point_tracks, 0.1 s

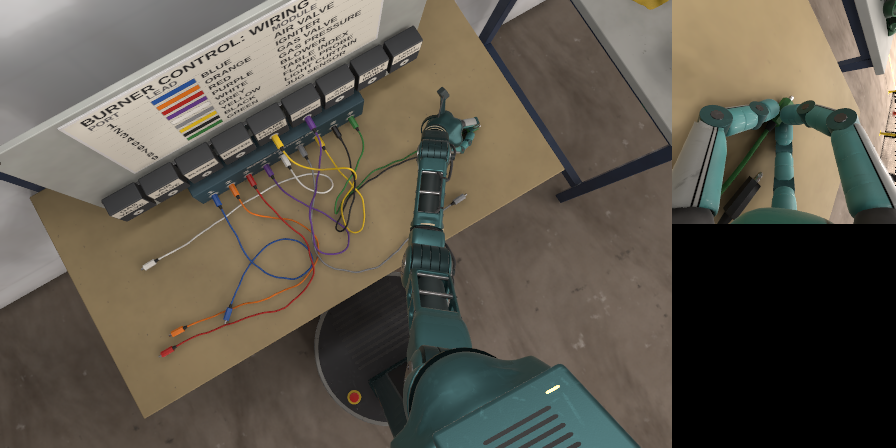R 337 -239 1303, 73 -20 65, 60 64 -48, 6, tips 0 -14 151, 4 3 147, -13 7 151. Base. Camera 1281, 0 -13 -99
0: (440.5, 131.8, 1.225)
1: (465.3, 125.0, 1.309)
2: (472.8, 130.9, 1.297)
3: (0.000, -0.014, 0.151)
4: (0.004, 0.003, 0.147)
5: (-0.013, 0.007, 0.151)
base: (0.000, 0.000, 0.000)

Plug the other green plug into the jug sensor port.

0: (440.4, 131.3, 1.214)
1: (466.0, 124.8, 1.298)
2: (471.9, 129.2, 1.288)
3: (0.000, -0.007, 0.147)
4: (0.003, 0.002, 0.146)
5: (-0.002, 0.001, 0.145)
